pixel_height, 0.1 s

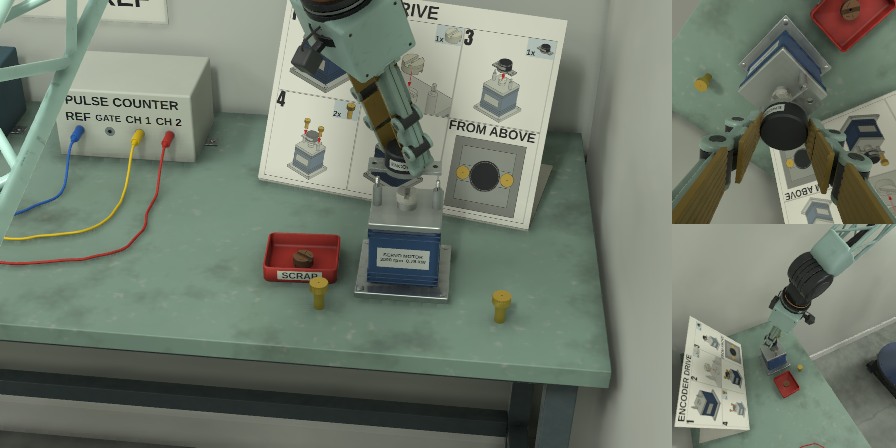R 84 705 1229, 33 92 22, -53 -1 85, 51. Base. Camera 909, 0 56 83, 100 0 0

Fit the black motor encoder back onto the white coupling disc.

R404151194498502499490 B500500500
